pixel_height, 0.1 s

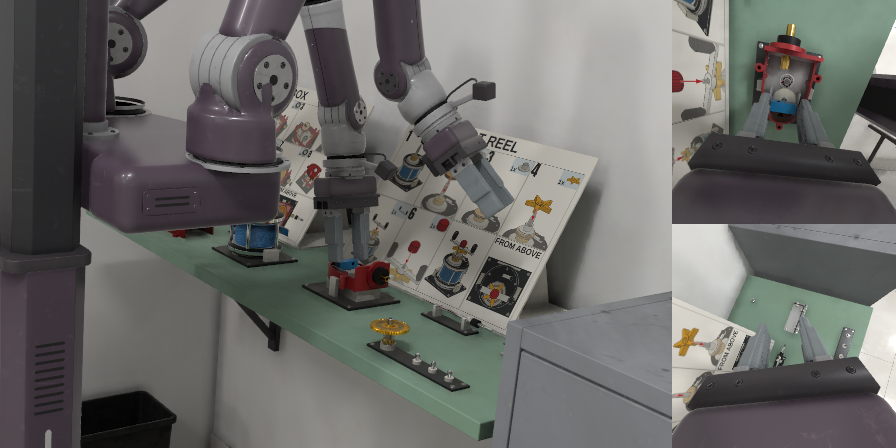R 248 299 1409, 64 71 -28, -42 2 -91, 42. L 57 445 1614, 12 97 -19, -81 -1 -59, 40. Base. Camera 511, 2 24 97, 100 -8 0

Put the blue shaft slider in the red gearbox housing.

R476217190501516503500 L347232098504508499500 B500500500
